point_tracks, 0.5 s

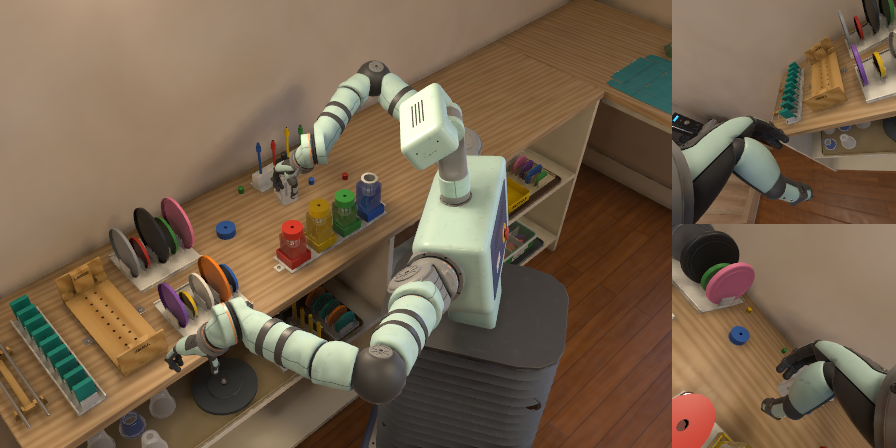R -130 -87 1846, 0 74 67, -72 -46 51, 37, tips 13 14 105, 20 63 105, 5 63 105. L -277 284 1400, 0 73 68, 99 11 -12, 60, tips 13 -3 104, 20 -75 105, 6 -76 105. Base. Camera 1361, 0 -73 -68
0: (282.9, 152.6, 1.765)
1: (292.6, 194.6, 1.831)
2: (277.7, 185.0, 1.860)
3: (0.013, 0.014, 0.105)
4: (0.020, 0.063, 0.105)
5: (0.005, 0.063, 0.105)
10: (186.6, 328.1, 1.319)
11: (214.8, 369.0, 1.396)
12: (175.9, 363.7, 1.405)
13: (0.013, -0.003, 0.104)
14: (0.020, -0.075, 0.105)
15: (0.006, -0.076, 0.105)
base: (0.000, 0.000, 0.000)

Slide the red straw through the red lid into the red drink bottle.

0: (275.3, 119.5, 1.840)
1: (283.2, 161.1, 1.905)
2: (272.8, 151.5, 1.937)
3: (0.013, 0.017, 0.104)
4: (0.020, 0.062, 0.105)
5: (0.005, 0.061, 0.105)
10: (186.5, 328.3, 1.318)
11: (214.9, 369.2, 1.395)
12: (175.8, 363.9, 1.405)
13: (0.013, -0.002, 0.105)
